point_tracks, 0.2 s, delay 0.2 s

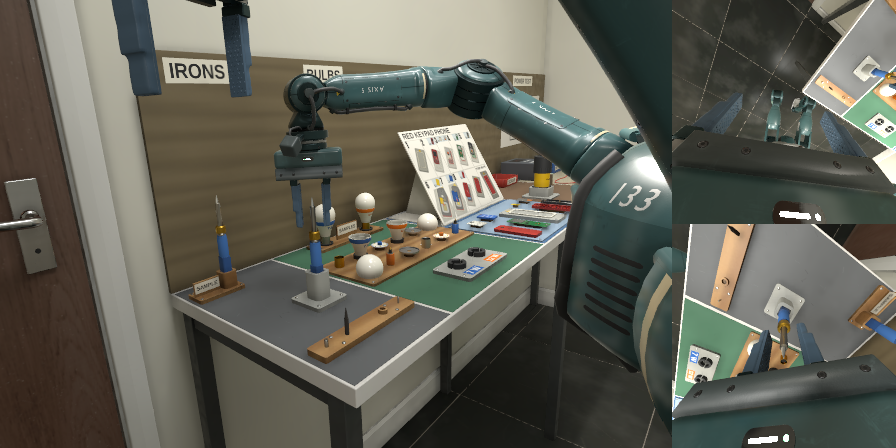R -40 -8 743, 6 97 24, -100 5 3, 36. L -120 -125 375, 6 97 25, 40 -25 88, 110. Base. Camera 331, -6 -97 -25
0: (307.3, 148.7, 0.714)
1: (328.2, 217.3, 0.742)
2: (296.3, 219.0, 0.744)
10: (177.9, -74.3, 0.345)
11: (242.0, 83.7, 0.433)
12: (139.3, 77.7, 0.318)
base: (0.000, 0.000, 0.000)

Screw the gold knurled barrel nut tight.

0: (310.2, 96.6, 0.683)
1: (331.9, 170.4, 0.711)
2: (298.6, 172.2, 0.713)
10: (177.9, -74.4, 0.345)
11: (242.0, 83.7, 0.432)
12: (139.3, 77.7, 0.318)
